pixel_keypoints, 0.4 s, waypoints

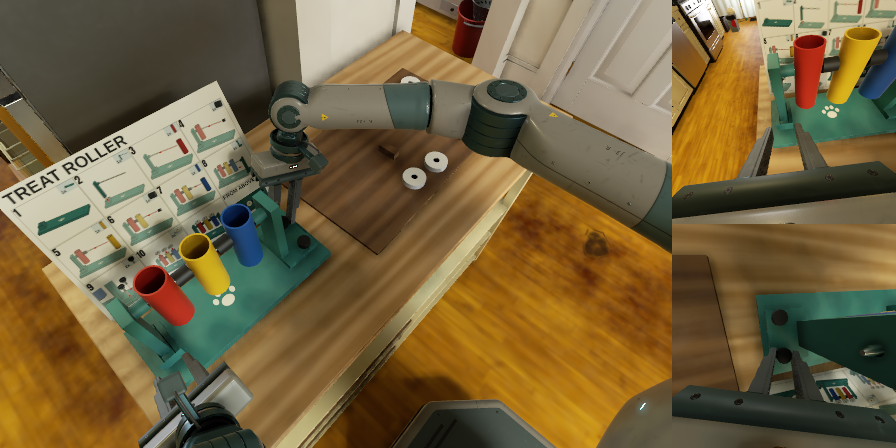R -115 -10 843, -15 73 66, -83 27 -49, 28. L -246 230 606, -54 -7 84, 69 -61 39, 40. Base. Camera 1623, 0 -54 -84

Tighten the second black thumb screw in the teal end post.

R450423499455496481437486517 L359776500 B500500500
